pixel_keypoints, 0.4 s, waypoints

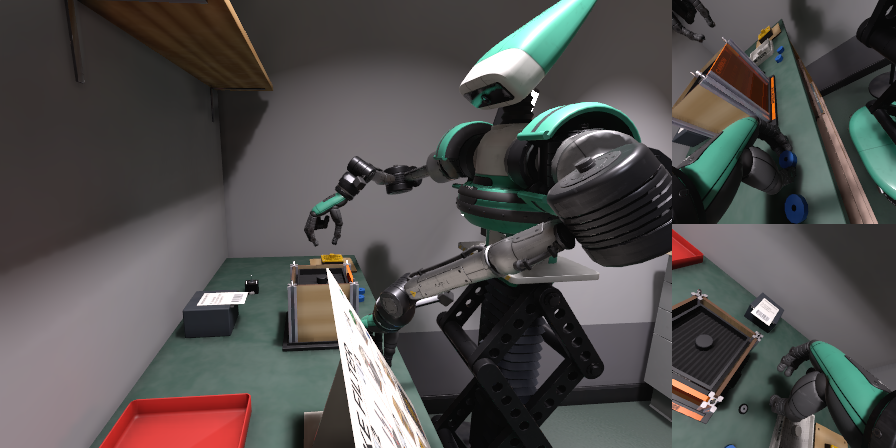R -31 47 1001, 1 98 21, -100 3 -7, 36, tips 15 21 124, 24 72 125, 7 73 125, -10 40 66, -21 39 60. L 92 288 744, 0 98 20, 33 19 -92, 19, tips 14 -29 124, 24 -63 125, 6 -63 125, -10 -43 56, -22 -42 51. Base. Camera 450, 0 -98 -21

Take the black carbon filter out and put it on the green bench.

R483472347497544352471546350t500500500i500500500m500500500l500500500 L544625500546710509541700491t502485496i498509497m500504498r500500500l500500500 B500500500
